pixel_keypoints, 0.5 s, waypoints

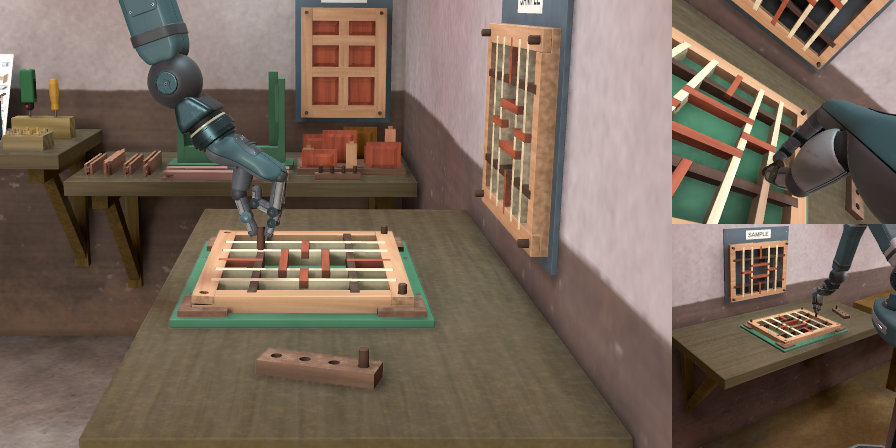R -106 5 1344, 1 96 27, 97 6 -24, 1, tips 15 35 124, 16 57 126, 7 45 62. Base. Camera 413, 1 -97 -22

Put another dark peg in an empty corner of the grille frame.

R398361635394469630404469635t501507498i501492497m500500500 B500500500
